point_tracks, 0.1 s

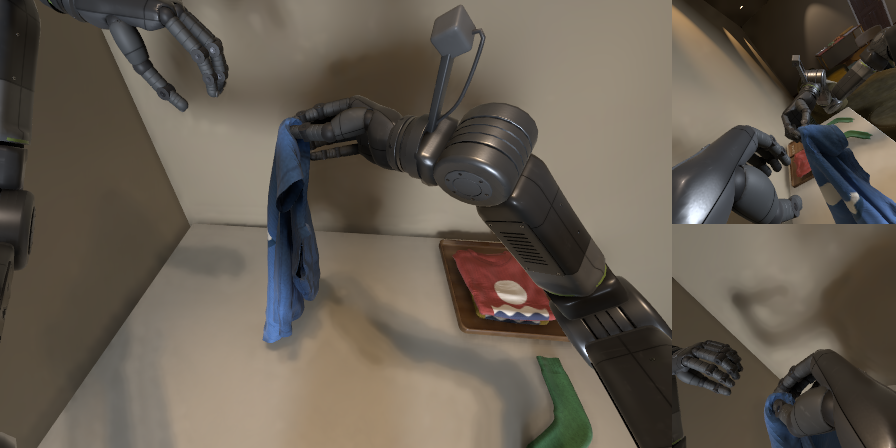R -50 -120 370, -97 12 19, 7 -66 74, 0, tips 16 45 122, 22 59 126, 4 58 125, -12 52 122, -27 54 109. L -185 -172 376, 37 72 58, -93 27 26, 38, tips 15 -21 124, 21 -73 126, 4 -74 125, -13 -74 122, -28 -76 109. Base. Head 6 41. Camera 1491, 0 -75 -66
0: (390.1, 112.2, 0.347)
1: (294.5, 133.5, 0.362)
2: (297.1, 126.9, 0.377)
3: (0.016, 0.045, 0.122)
4: (0.022, 0.059, 0.126)
5: (0.004, 0.058, 0.125)
6: (-0.012, 0.052, 0.122)
7: (-0.027, 0.054, 0.109)
10: (120.2, -19.8, 0.306)
11: (176.6, 99.9, 0.384)
12: (211.9, 83.0, 0.369)
13: (0.015, -0.021, 0.124)
14: (0.021, -0.073, 0.126)
15: (0.004, -0.074, 0.125)
16: (-0.013, -0.074, 0.122)
17: (-0.028, -0.076, 0.109)
base: (0.000, 0.000, 0.000)
head: (0.098, 0.722)

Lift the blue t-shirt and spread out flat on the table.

0: (392.4, 101.4, 0.337)
1: (296.4, 130.8, 0.357)
2: (298.7, 124.2, 0.372)
3: (0.017, 0.061, 0.114)
4: (0.020, 0.043, 0.120)
5: (0.005, 0.053, 0.122)
6: (-0.012, 0.053, 0.122)
10: (108.8, -17.4, 0.313)
11: (165.8, 100.9, 0.388)
12: (202.9, 81.7, 0.372)
13: (0.015, -0.017, 0.124)
14: (0.021, -0.077, 0.126)
15: (0.004, -0.077, 0.125)
16: (-0.013, -0.078, 0.122)
17: (-0.028, -0.080, 0.109)
base: (0.000, 0.000, -0.001)
head: (0.100, 0.723)
